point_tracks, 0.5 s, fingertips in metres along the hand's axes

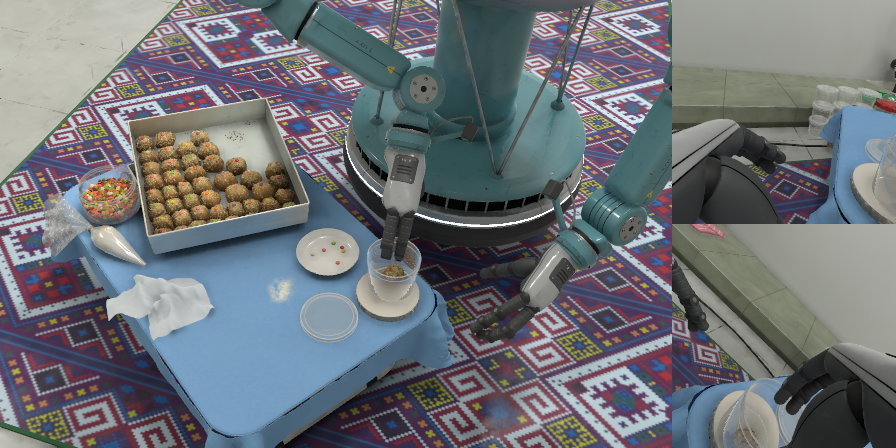R 96 24 1037, -5 77 64, -27 60 -75, 46, tips 15 16 124, 21 77 125, 4 77 125. L 223 114 1028, -74 32 59, 24 -70 68, 95, tips 15 8 124, 21 -102 125, 4 -102 126. Camera 851, 2 -70 -72
0: (407.7, 174.4, 0.960)
1: (403.1, 225.7, 1.062)
2: (394.2, 252.9, 1.012)
3 thumb: (0.015, 0.016, 0.124)
4 index: (0.021, 0.077, 0.125)
5 middle: (0.004, 0.077, 0.125)
10: (558.0, 276.9, 0.957)
11: (486.8, 270.3, 1.067)
12: (479.7, 329.6, 0.989)
13 thumb: (0.015, 0.008, 0.124)
14 index: (0.021, -0.102, 0.125)
15 middle: (0.004, -0.102, 0.126)

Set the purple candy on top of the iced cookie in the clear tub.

0: (406.1, 193.5, 0.995)
1: (400.2, 245.6, 1.091)
2: (391.8, 270.7, 1.039)
5 middle: (0.004, 0.078, 0.125)
13 thumb: (0.015, 0.008, 0.125)
14 index: (0.022, -0.102, 0.126)
15 middle: (0.004, -0.101, 0.125)
